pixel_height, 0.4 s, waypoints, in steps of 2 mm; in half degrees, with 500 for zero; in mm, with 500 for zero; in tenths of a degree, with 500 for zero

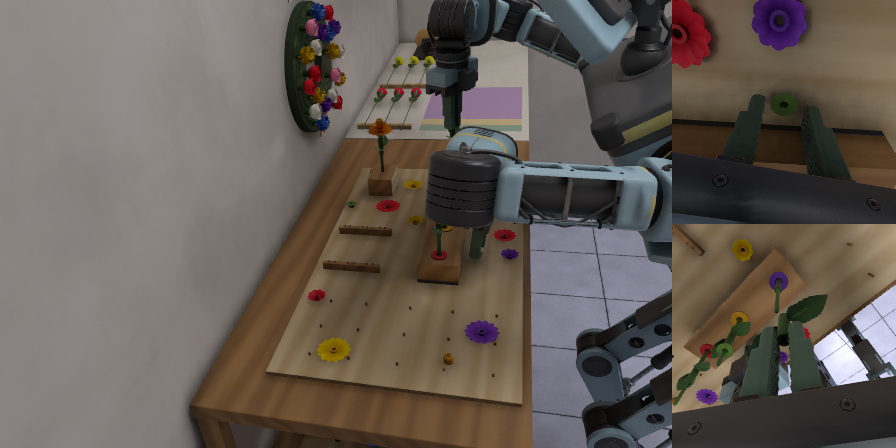R 190 495 1156, 0 100 0, 71 -1 70, 10. L 216 709 1006, -10 99 5, -42 0 -91, 32. Base. Camera 1545, -5 53 85, 99 10 0

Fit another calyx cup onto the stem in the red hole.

R448126520500500500497 L477250413500500500500 B500500500
